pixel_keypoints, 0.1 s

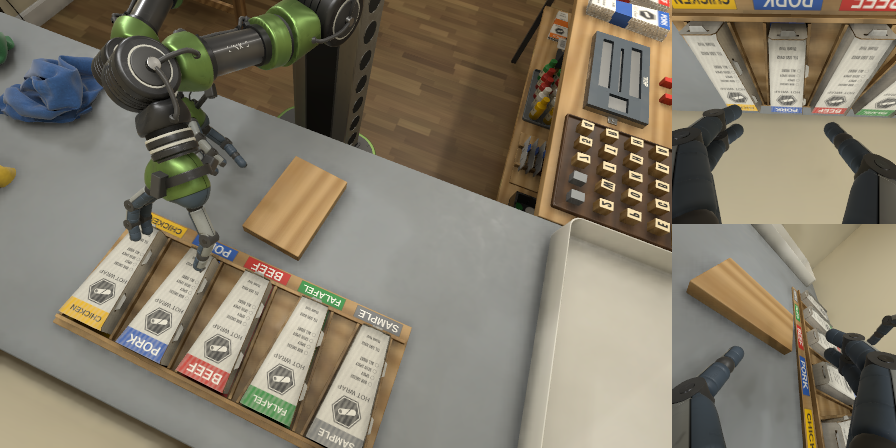R -209 -119 703, 67 74 5, -16 21 -97, 90, tips 0 -54 146, 12 53 146, -12 52 147. L -248 32 542, -32 81 49, 88 45 -16, 90, tips 0 54 145, 12 -54 146, -12 -53 146. Base. Camera 676, 7 -44 -89

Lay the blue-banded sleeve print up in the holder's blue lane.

R350337500404405504378410496t500499499i500500500m500501500 L343423498364553499308505498t500500500i500499500m500500500 B500500500
